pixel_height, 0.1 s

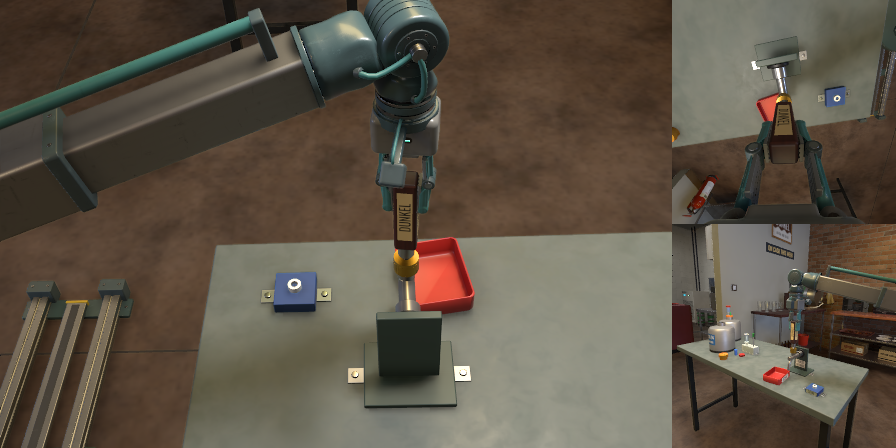R 39 660 671, 0 100 0, -99 0 16, 27. Base. Camera 919, -5 72 69, 100 7 0

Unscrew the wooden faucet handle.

R405195258500430500473 B500500500
